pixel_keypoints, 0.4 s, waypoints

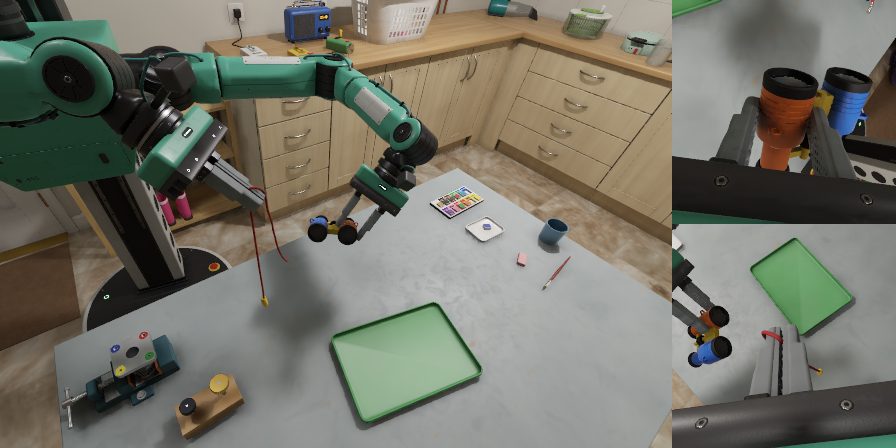R -110 -33 428, 70 56 45, -12 71 -70, 1. L 30 8 670, -57 79 23, -82 -56 -11, 39. Camera 637, 5 -72 -69

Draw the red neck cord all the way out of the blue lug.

R296323326395443346388455349 L548433500504494501523513499
